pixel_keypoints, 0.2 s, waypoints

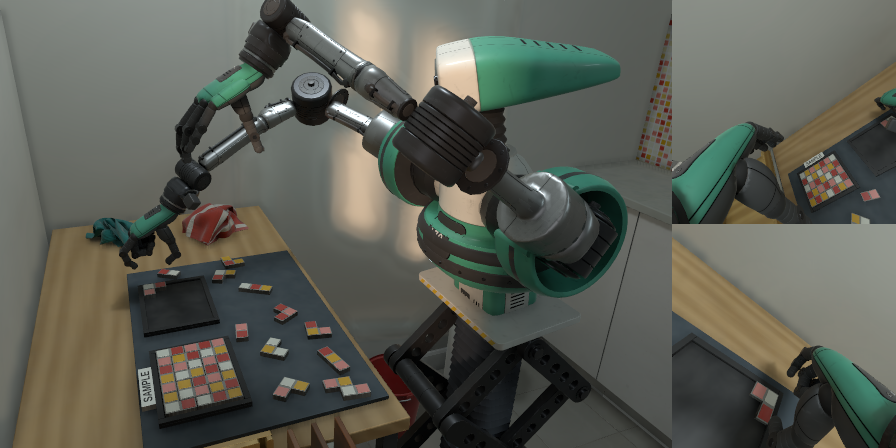R -401 91 1200, -2 92 38, -93 12 -35, 37, tips 15 11 112, 15 83 113, 6 43 73, -10 40 63, -22 40 56. L -181 -120 878, -2 92 40, 92 -13 36, 96, tips 15 12 123, 21 -106 124, 4 -106 125, -13 -107 122, -28 -104 102. Base. Camera 648, 2 -92 -39

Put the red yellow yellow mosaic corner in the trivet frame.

R310470491331544495301550493t500500500i500500500m500500500r500500502l500500501 L382272501 B500500500
